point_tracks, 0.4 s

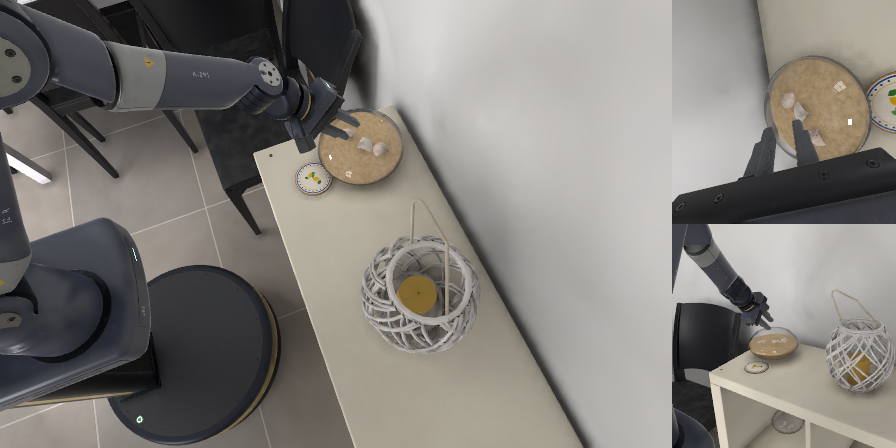R 24 -196 748, 68 11 72, -61 63 48, 24. Camera 765, -5 -37 -93
0: (302.9, 107.1, 0.662)
1: (353.7, 118.8, 0.738)
2: (340.3, 135.1, 0.759)

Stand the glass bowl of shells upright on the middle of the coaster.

0: (325.6, 98.4, 0.675)
1: (374.4, 114.2, 0.748)
2: (358.7, 126.4, 0.774)
